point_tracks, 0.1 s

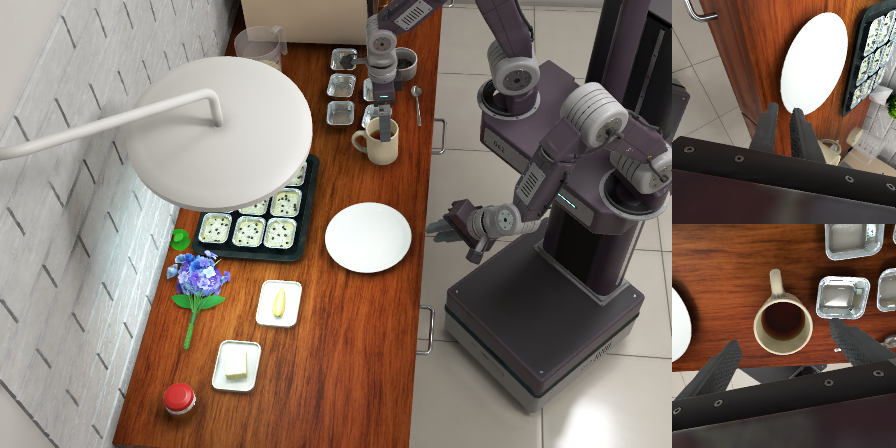R 113 -253 2033, 6 59 80, -4 -80 59, 110. L 220 19 1871, -51 12 85, -65 -70 -30, 17. Camera 1623, -6 -59 -80
0: (381.3, 80.7, 1.937)
1: (384.4, 137.3, 1.995)
2: (380.2, 97.8, 2.072)
10: (470.2, 225.3, 1.769)
11: (429.8, 225.6, 1.865)
12: (440.3, 237.3, 1.876)

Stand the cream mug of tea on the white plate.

0: (380.1, 83.2, 1.943)
1: (381.7, 139.6, 2.001)
2: (380.8, 99.9, 2.078)
10: (474.9, 227.7, 1.784)
11: (428.9, 227.1, 1.868)
12: (438.6, 238.2, 1.884)
